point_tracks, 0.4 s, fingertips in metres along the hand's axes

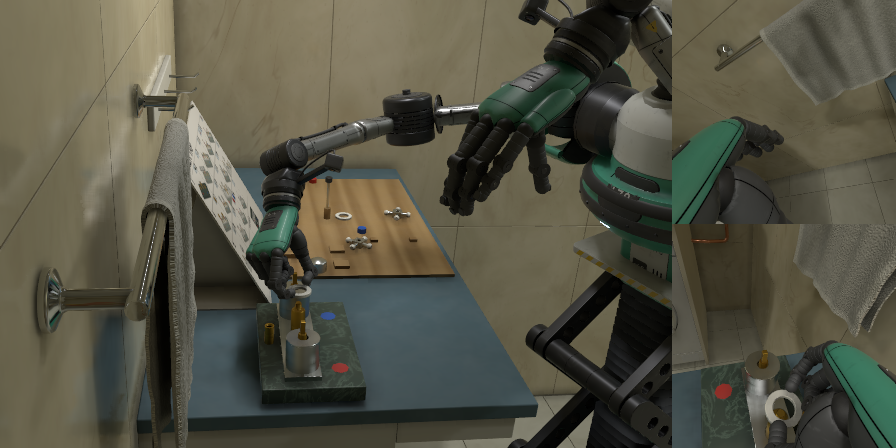R -55 107 1155, 34 92 18, -48 33 -81, 19, tips 17 23 107, 17 69 108, 6 45 63, -10 43 56, -22 42 51. L 168 -36 783, -5 92 39, 89 -14 43, 96, tips 15 12 123, 21 -106 124, 4 -106 125, -13 -107 122, -28 -104 102. Base. Camera 669, 5 -92 -39
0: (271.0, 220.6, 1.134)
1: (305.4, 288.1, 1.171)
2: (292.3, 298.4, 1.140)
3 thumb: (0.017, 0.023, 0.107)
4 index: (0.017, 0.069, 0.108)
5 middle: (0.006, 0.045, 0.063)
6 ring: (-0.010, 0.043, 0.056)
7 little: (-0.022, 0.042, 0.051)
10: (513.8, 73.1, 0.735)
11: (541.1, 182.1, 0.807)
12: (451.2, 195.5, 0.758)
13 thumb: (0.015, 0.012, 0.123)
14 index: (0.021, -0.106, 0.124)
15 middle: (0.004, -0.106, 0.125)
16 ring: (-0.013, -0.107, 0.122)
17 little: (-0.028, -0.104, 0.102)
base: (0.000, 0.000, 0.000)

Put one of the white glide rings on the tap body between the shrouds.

0: (270.9, 220.7, 1.134)
1: (304.5, 288.7, 1.170)
2: (292.0, 298.4, 1.140)
3 thumb: (0.017, 0.023, 0.106)
4 index: (0.017, 0.066, 0.107)
5 middle: (0.006, 0.044, 0.066)
6 ring: (-0.010, 0.042, 0.058)
7 little: (-0.021, 0.041, 0.053)
10: (514.0, 72.7, 0.736)
11: (541.2, 181.7, 0.808)
12: (451.4, 195.0, 0.758)
